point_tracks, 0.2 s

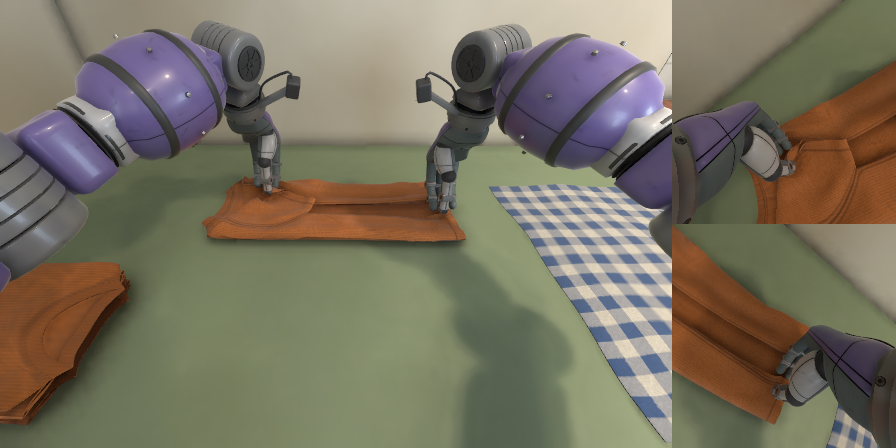R 178 -34 515, 0 98 18, 0 -18 98, 17, tips 15 30 124, 21 62 125, 4 62 125, -12 63 122. L -122 -73 557, 0 93 37, -1 37 -93, 17, tips 15 -31 124, 21 -63 125, 4 -62 125, -12 -63 121. Base. Head 0 39. Camera 1132, 0 -78 -63
0: (443.7, 129.9, 0.493)
1: (442.9, 204.4, 0.497)
2: (435.6, 201.8, 0.533)
3: (0.015, 0.030, 0.124)
4: (0.021, 0.062, 0.125)
5: (0.004, 0.062, 0.125)
6: (-0.012, 0.063, 0.122)
10: (263.3, 114.2, 0.513)
11: (266.7, 185.8, 0.540)
12: (271.0, 180.9, 0.574)
13: (0.015, -0.031, 0.124)
14: (0.021, -0.063, 0.125)
15: (0.004, -0.062, 0.125)
16: (-0.012, -0.063, 0.121)
base: (0.000, 0.000, 0.000)
head: (-0.002, 0.680)

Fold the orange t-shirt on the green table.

0: (443.9, 128.1, 0.492)
1: (442.7, 203.0, 0.497)
2: (434.7, 199.5, 0.538)
3: (0.015, 0.028, 0.124)
4: (0.021, 0.066, 0.125)
5: (0.004, 0.066, 0.125)
6: (-0.012, 0.066, 0.122)
10: (263.4, 112.9, 0.513)
11: (266.8, 184.8, 0.540)
12: (271.6, 178.9, 0.579)
13: (0.015, -0.028, 0.124)
14: (0.021, -0.066, 0.125)
15: (0.004, -0.066, 0.125)
16: (-0.012, -0.067, 0.121)
